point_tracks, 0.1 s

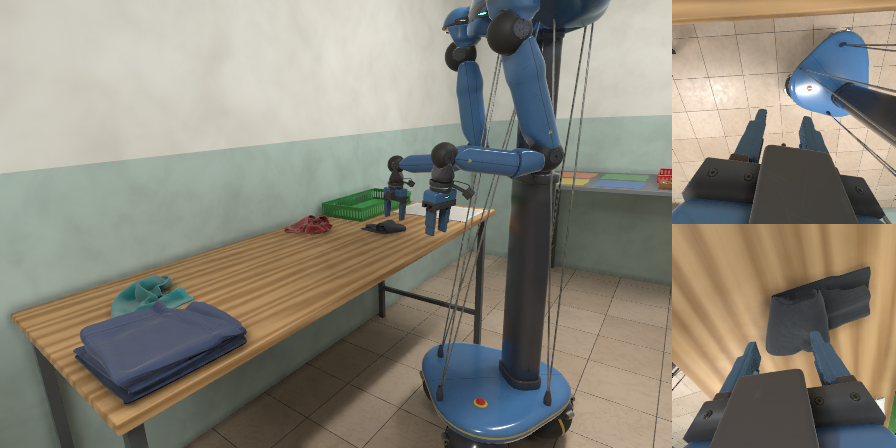R 255 -37 1764, 1 95 31, -68 -22 70, 68. L 302 16 1221, -2 93 36, 81 -20 55, 45. Base. Camera 505, -5 -97 -26
0: (394.6, 187.5, 1.727)
1: (401.6, 216.6, 1.733)
2: (385.9, 212.4, 1.795)
10: (439.5, 189.9, 1.178)
11: (442.4, 226.0, 1.239)
12: (427.9, 230.5, 1.203)
base: (0.000, 0.000, 0.000)

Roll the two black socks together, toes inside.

0: (398.0, 192.9, 1.722)
1: (403.0, 222.3, 1.736)
2: (387.5, 216.3, 1.796)
